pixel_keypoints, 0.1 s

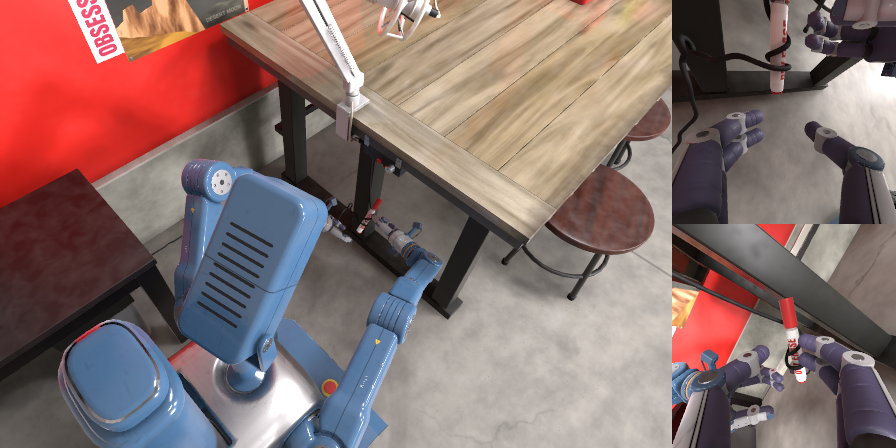R 141 -11 1432, -54 -59 60, 53 32 79, 31, tips 0 -25 146, 12 24 147, -12 24 147. L 25 33 1453, 66 42 63, 43 48 -77, 45, tips 0 32 146, 12 -30 147, -12 -31 147. Camera 1491, 3 -58 -81

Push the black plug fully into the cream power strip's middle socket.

R568541494542500489549509495t500499500i500500500m500500500 L471490506500524501491506507t500501500i500499500m500499500
